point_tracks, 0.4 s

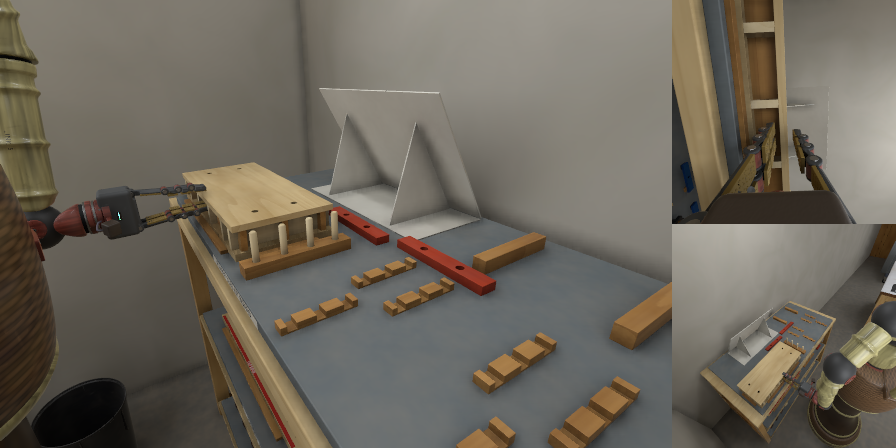R -300 -56 788, 85 -22 47, -3 -92 -38, 28. Base. Camera 321, -3 -92 -38
0: (134.7, 208.3, 0.731)
1: (198.3, 207.2, 0.797)
2: (194.4, 186.3, 0.779)
base: (0.000, 0.000, 0.000)

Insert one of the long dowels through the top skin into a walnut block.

0: (122.4, 210.8, 0.720)
1: (188.0, 209.6, 0.786)
2: (183.7, 188.4, 0.768)
